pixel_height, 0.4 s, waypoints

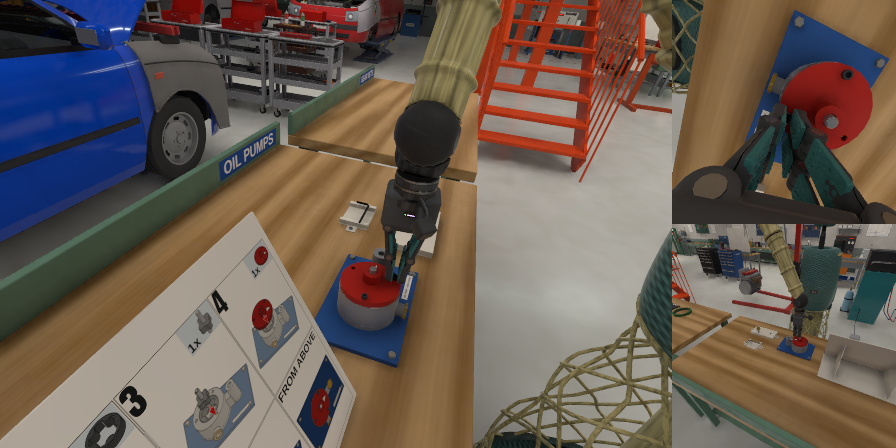R 135 385 470, 0 100 -1, -98 0 22, 8. Base. Camera 477, 4 55 84, 100 -8 0

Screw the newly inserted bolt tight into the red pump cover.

R402268092500612499498 B500500500
